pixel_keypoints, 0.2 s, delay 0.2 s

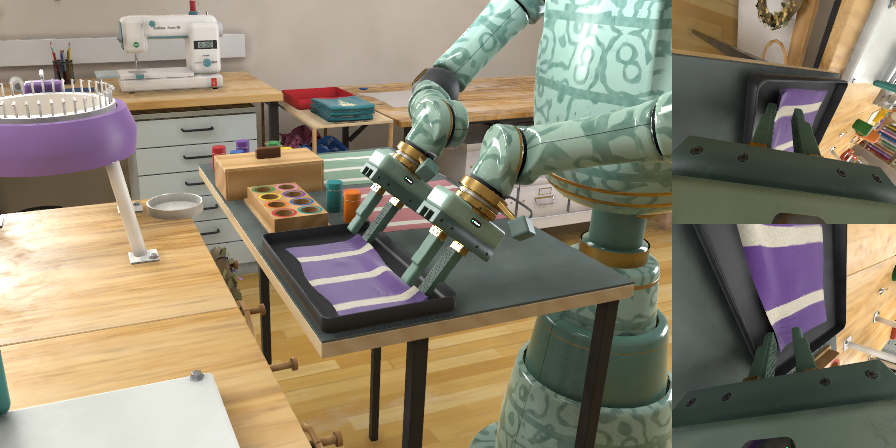R 43 10 1091, -58 81 6, -73 -49 -48, 22. L 112 77 916, -58 81 7, -73 -49 -47, 22. Base. Camera 427, 1 -94 -35

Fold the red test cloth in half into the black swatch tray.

R580393498548495499527474497 L648448497584545497607568499 B500500500
